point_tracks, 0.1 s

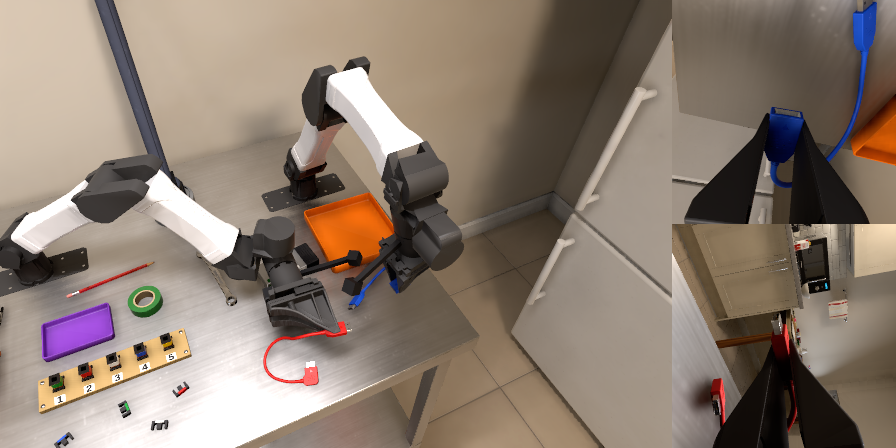R -2 176 792, 38 69 -62, 2 -67 -74, 8. L 110 106 843, 20 57 79, -51 -63 58, 21. Camera 1601, 0 -69 -72
0: (309.2, 273.7, 0.866)
1: (333.5, 331.9, 0.802)
2: (333.9, 323.3, 0.781)
10: (389.2, 246.6, 0.748)
11: (389.9, 274.2, 0.855)
12: (403.5, 290.6, 0.831)

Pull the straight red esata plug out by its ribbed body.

0: (308.1, 275.7, 0.864)
1: (329.3, 334.4, 0.797)
2: (329.6, 327.2, 0.780)
10: (391.1, 246.1, 0.749)
11: (394.9, 272.8, 0.856)
12: (407.1, 287.2, 0.835)
